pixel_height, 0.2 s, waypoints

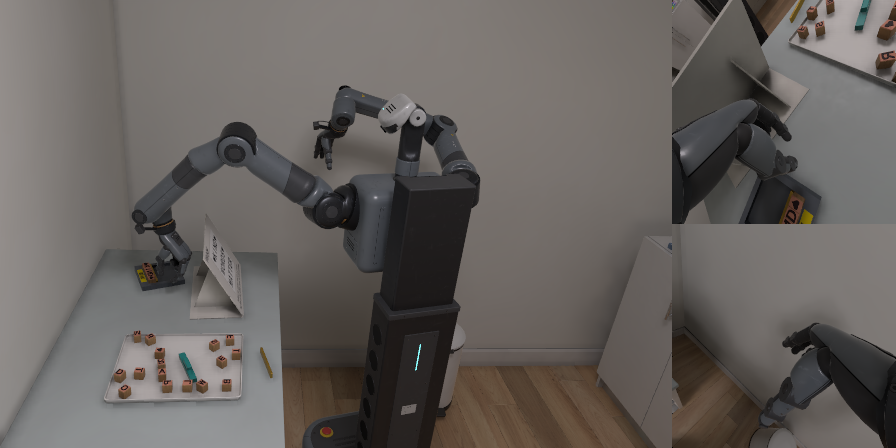R 12 629 1856, 0 100 0, -32 0 95, 96, tips 17 -13 122, 29 106 123, 6 107 125, -18 107 121. L -423 880 1444, -33 94 4, -93 -34 13, 13, tips 17 -26 124, 25 -67 125, 6 -44 75, -13 -40 67. Base. Camera 959, 4 42 91, 100 -8 0

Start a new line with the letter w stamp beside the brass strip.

R323159331500500500500 L171284080514457493499t500500500i500500500m500500500r500500500 B500500500
